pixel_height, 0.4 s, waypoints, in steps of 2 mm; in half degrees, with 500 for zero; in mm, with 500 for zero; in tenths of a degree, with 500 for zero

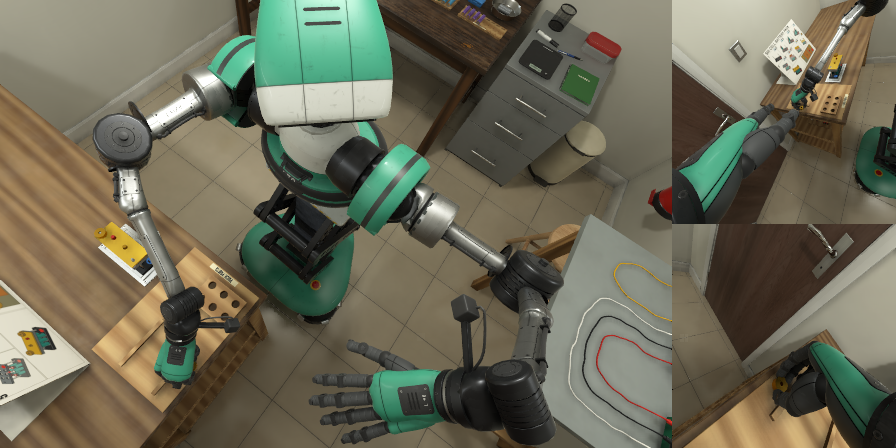R -214 920 14, -5 100 -1, -15 -2 -99, 17, tips 15 32 124, 22 65 126, 4 63 126, -12 57 122, -28 60 109. L 154 575 -1, 4 98 19, 97 -8 23, 49, tips 69 -87 87, 34 -146 93, 6 -157 98, -23 -147 95, -49 -123 82. Base. Camera 1798, 13 91 39, 99 -14 0

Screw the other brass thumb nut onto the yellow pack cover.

R182362471500500500485t502514496i499489497m500496498r500500500l501499500 L380371611500500500501t500499500m499500500r500499498l501499501 B500500500
